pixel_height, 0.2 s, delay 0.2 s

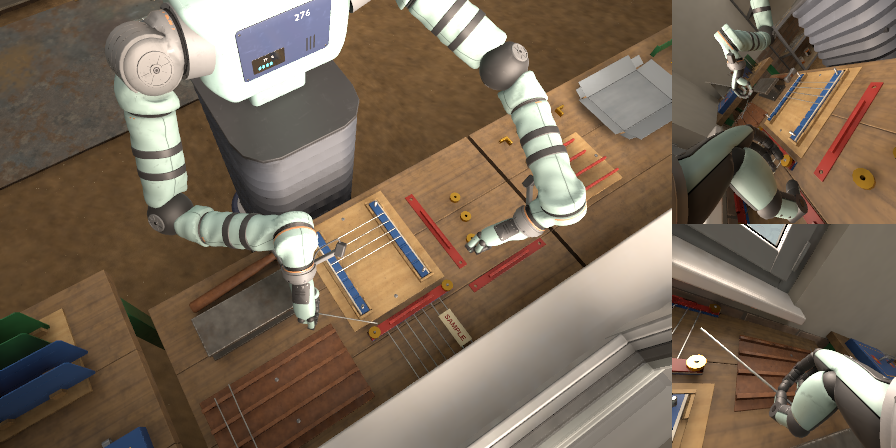R -42 906 225, 19 98 -2, -13 1 -99, 0, tips 15 33 90, 16 43 92, 6 38 52. L 320 903 372, 0 100 0, 94 0 33, 19, tips 14 -17 91, 14 -61 92, 5 -36 62. Base. Camera 1001, 0 90 43, 100 0 0

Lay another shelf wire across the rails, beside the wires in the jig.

R336288094500466498500t503518487i504484486m500500500 L482246097500500500499t500501500i500500500m500500500 B500500500
